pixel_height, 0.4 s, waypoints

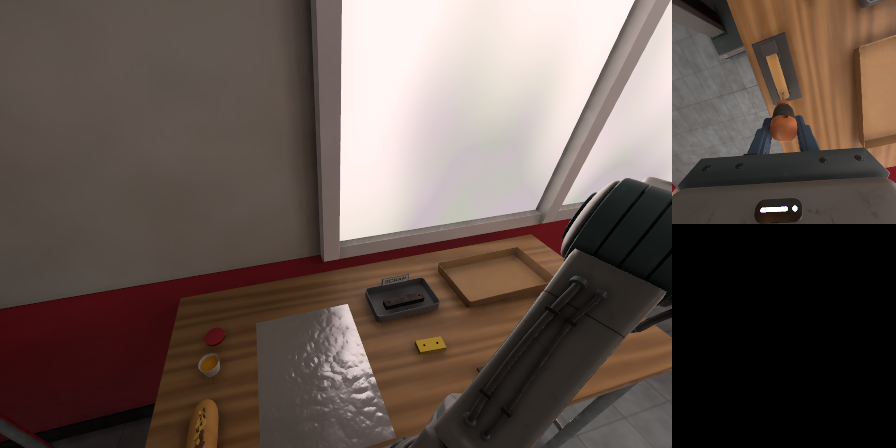R 548 515 404, -1 100 -2, -5 2 100, 32. Base. Camera 769, 0 57 82, 100 0 0

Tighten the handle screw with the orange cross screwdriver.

R584311250500587499468 B500500500
